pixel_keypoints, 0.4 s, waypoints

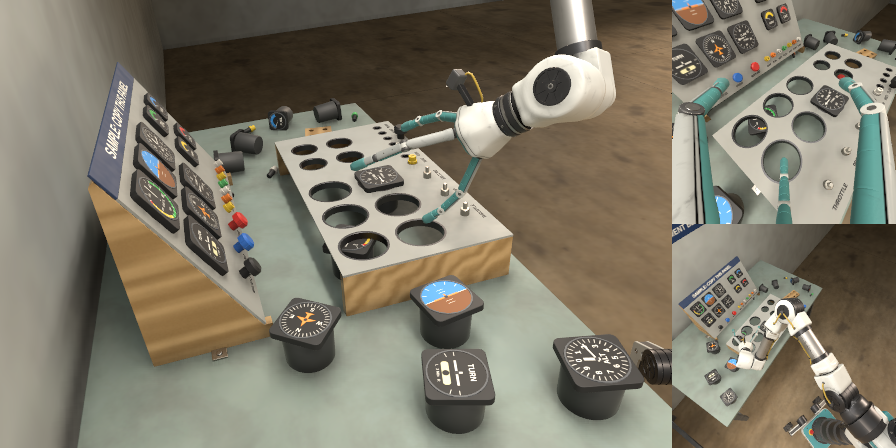R 104 -91 883, -65 28 71, 74 0 67, 175, tips 0 -96 200, 84 48 200, -83 48 199. Base. Camera 1392, -8 -85 -53

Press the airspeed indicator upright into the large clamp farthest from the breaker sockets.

R622368510530420472588422504i500500500m500500500
